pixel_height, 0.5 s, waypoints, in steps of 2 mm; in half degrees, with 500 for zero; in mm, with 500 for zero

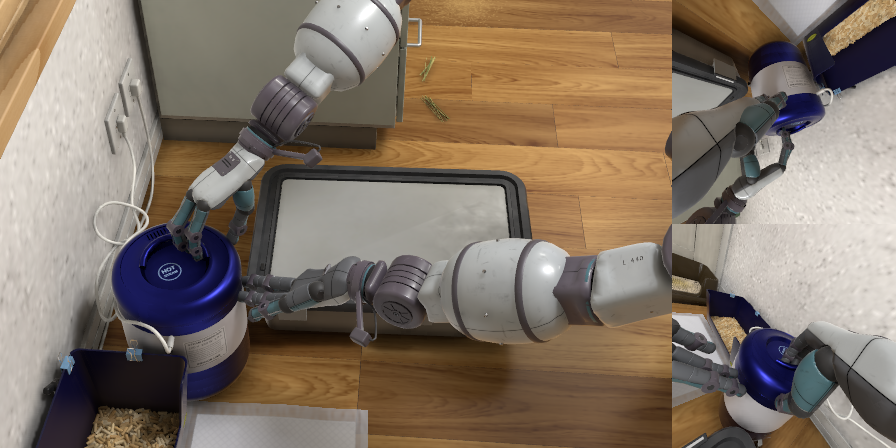R -208 1146 1056, -16 96 -22, -82 -25 -52, 53, tips 13 22 152, 29 93 155, 7 98 153. L -140 1078 962, -87 -43 25, 33 -87 -36, 36, tips 72 -128 91, 38 -178 118, 6 -192 123. Camera 1396, 0 72 69, 100 1 0

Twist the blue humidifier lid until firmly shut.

R223250119500494497485t511542489i500470491m499483498 L243251162505498509501t500500500i499506507m502490484
